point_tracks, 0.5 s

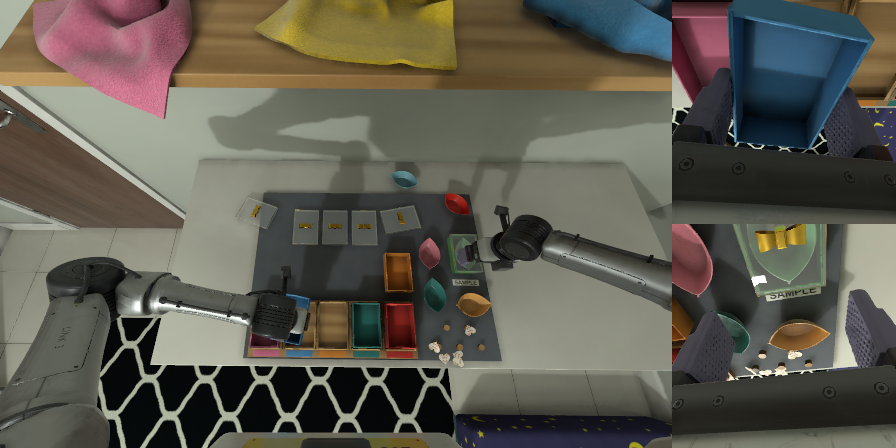R 394 91 705, 0 36 93, 100 0 0, 94. L -116 238 661, 1 36 93, 98 17 -7, 75. Base. Head 0 69. Camera 822, 0 -36 -93
0: (508.9, 244.1, 0.594)
1: (460.2, 256.9, 0.705)
2: (502.5, 256.9, 0.705)
10: (279.4, 315.8, 0.549)
11: (307.4, 321.0, 0.658)
12: (271.1, 313.6, 0.665)
base: (0.000, 0.000, 0.000)
head: (0.001, 1.199)

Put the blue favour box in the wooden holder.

0: (508.8, 244.2, 0.594)
1: (460.1, 256.9, 0.706)
2: (502.4, 257.0, 0.705)
10: (289.0, 323.3, 0.566)
11: (314.2, 323.8, 0.677)
12: (278.7, 323.4, 0.677)
head: (0.003, 1.199)
